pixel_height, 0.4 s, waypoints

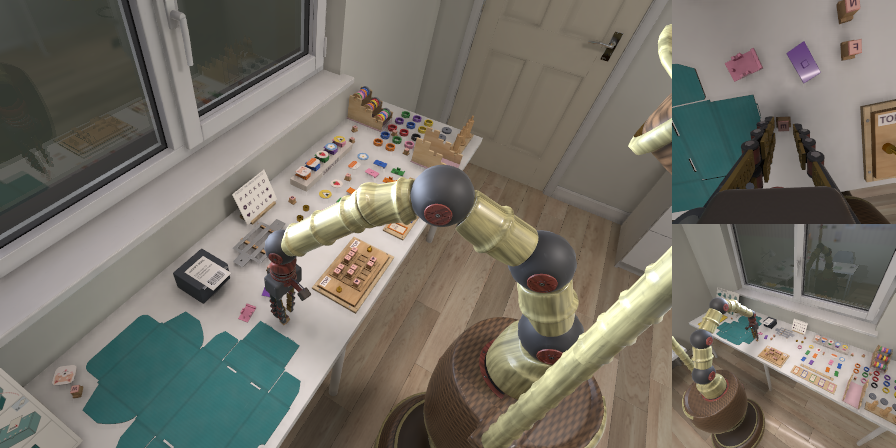R -72 1026 638, 1 100 0, 66 0 75, 27. Base. Camera 1085, 5 72 69, 100 -7 0

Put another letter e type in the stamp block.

R284313035500500500485 B500500500
